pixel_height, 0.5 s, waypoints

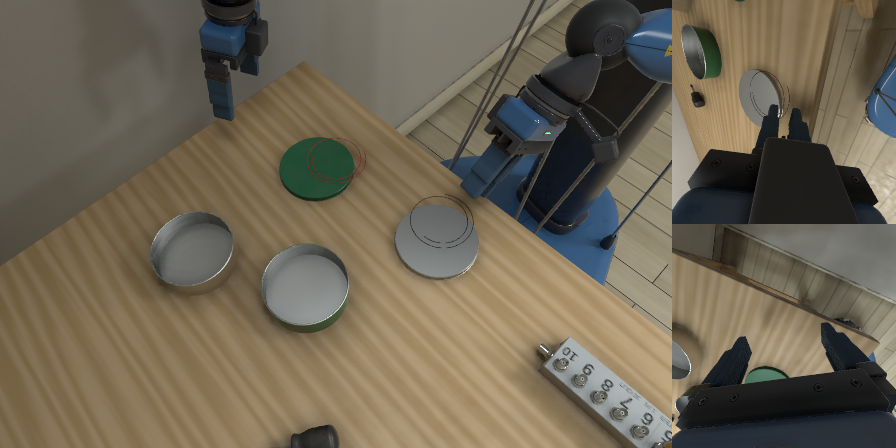R -172 535 540, -14 99 -8, 25 11 96, 94. L 166 565 376, -50 80 -34, 66 60 46, 17. Camera 605, -4 87 49, 100 5 0

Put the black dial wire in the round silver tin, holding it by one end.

R236087070 L464200018510500485500
